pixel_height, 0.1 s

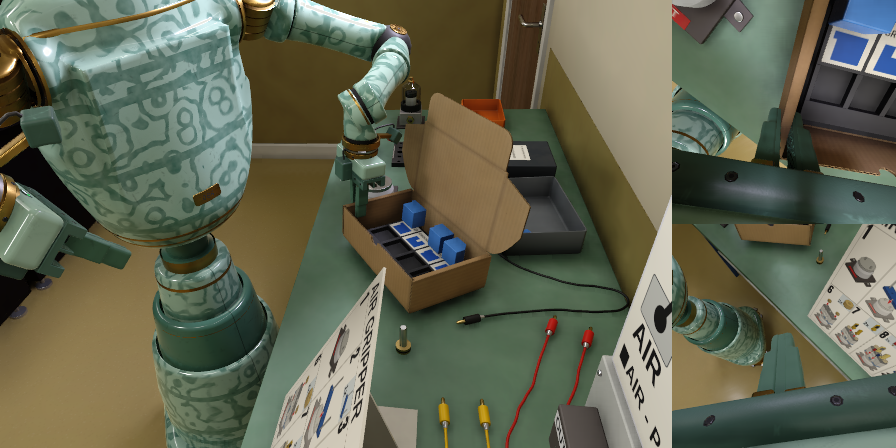R -249 309 401, 41 79 46, 74 0 -67, 0. L 2 560 831, -8 100 -4, 43 0 -90, 8. Base. Camera 642, -4 58 81, 100 7 0

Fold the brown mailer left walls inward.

R113254333 L355204082500511497492 B500500500
